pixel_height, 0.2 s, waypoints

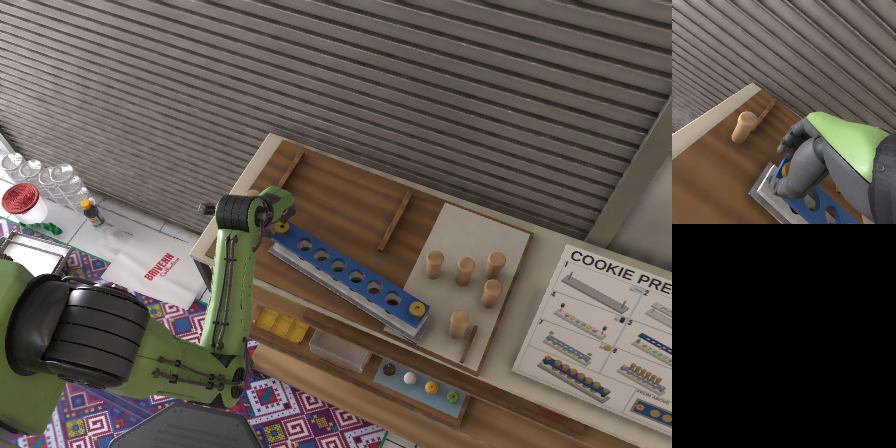R -178 1111 689, 0 100 0, 43 0 90, 36, tips 14 21 124, 24 72 125, 6 73 125, -10 40 66. Base. Camera 1210, -4 85 52, 100 4 0

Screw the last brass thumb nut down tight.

R269226100500498500501t500500500i500500500m500501500r500500500 B500500500
